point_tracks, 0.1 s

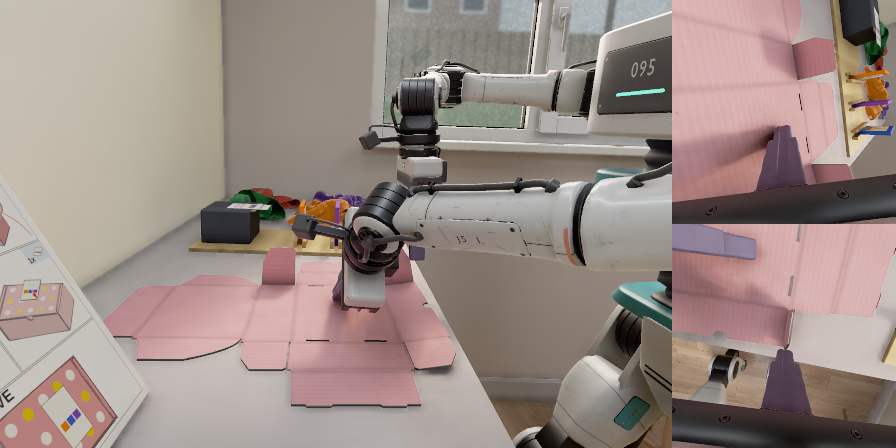R 139 50 791, 2 98 22, -5 -22 97, 0. L 8 109 723, -18 45 87, 2 -89 46, 0. Camera 277, 3 -98 -21
0: (416.8, 182.6, 0.765)
1: (417.1, 253.3, 0.782)
2: (414.5, 250.1, 0.801)
10: (357.6, 264.0, 0.618)
11: (340.4, 286.1, 0.727)
12: (340.2, 298.3, 0.718)

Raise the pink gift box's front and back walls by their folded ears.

0: (404.1, 176.4, 0.761)
1: (405.8, 247.5, 0.778)
2: (403.5, 244.4, 0.797)
10: (357.4, 273.2, 0.619)
11: (340.5, 296.5, 0.727)
12: (340.4, 308.7, 0.717)
